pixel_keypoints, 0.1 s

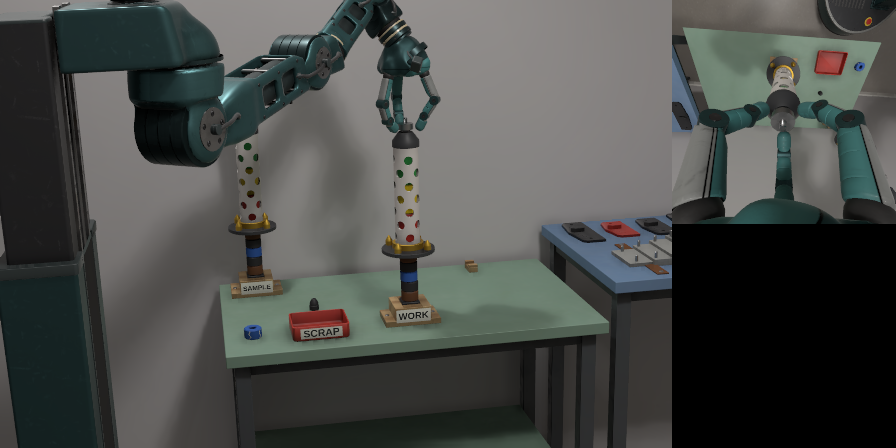R 130 -191 1925, 4 96 26, -95 -5 31, 39, tips 0 -28 152, 24 14 152, -24 14 152. Base. Camera 721, -4 -96 -26

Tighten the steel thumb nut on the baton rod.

R566253500584349500550348500t500500500i501501500m500500500 B500500500
